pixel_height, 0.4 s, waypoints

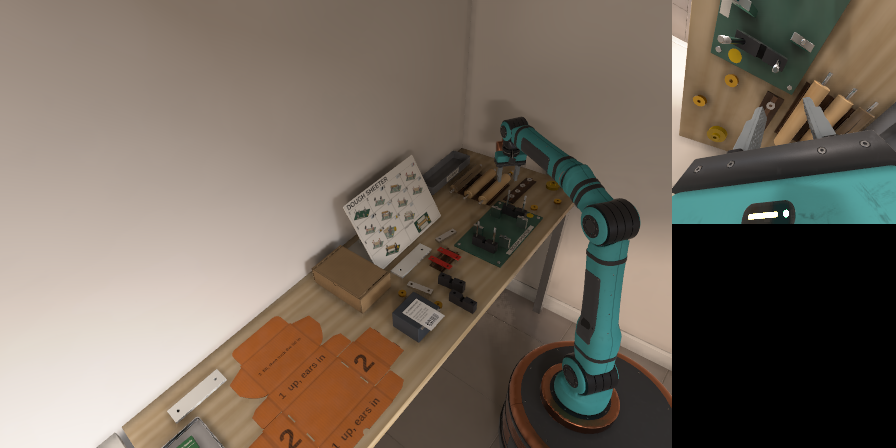R 565 1116 1499, 0 100 -1, -100 0 4, 53. Base. Camera 1269, -8 64 76, 99 13 0

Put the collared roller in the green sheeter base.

R493180090501581500500
